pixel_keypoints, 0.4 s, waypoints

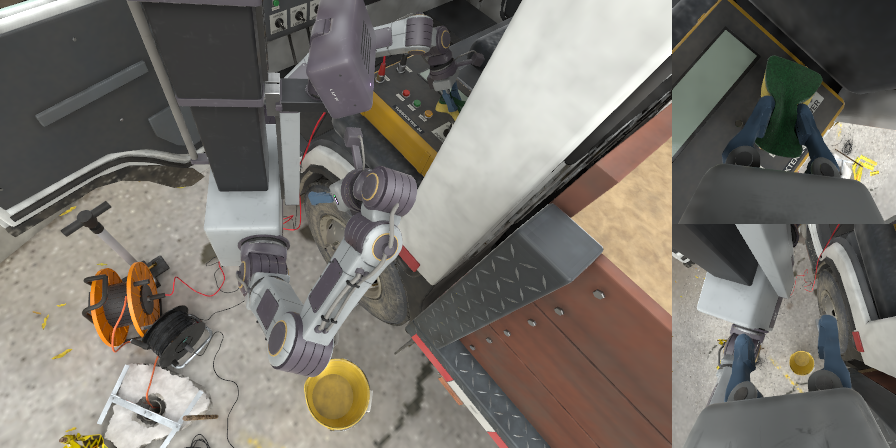R -2 -66 670, -43 -12 89, 82 -46 33, 72. L 326 -335 1005, 47 64 60, -45 76 -46, 21. Base. Camera 1988, 9 -47 -88

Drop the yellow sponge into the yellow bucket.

R531449500 L601268448615332458617319455 B500500500
